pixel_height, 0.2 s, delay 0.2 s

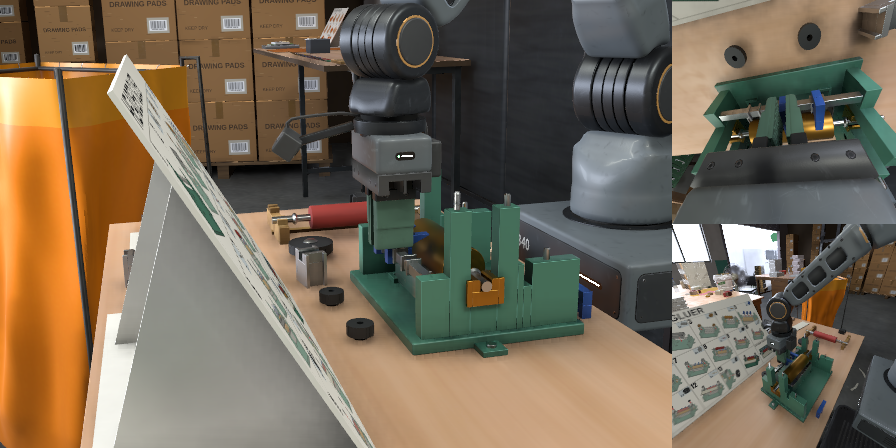R 49 213 775, 0 100 0, -23 0 97, 9. Base. Camera 297, -1 25 97, 100 3 0

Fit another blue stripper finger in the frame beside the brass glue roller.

R390235081500500500515
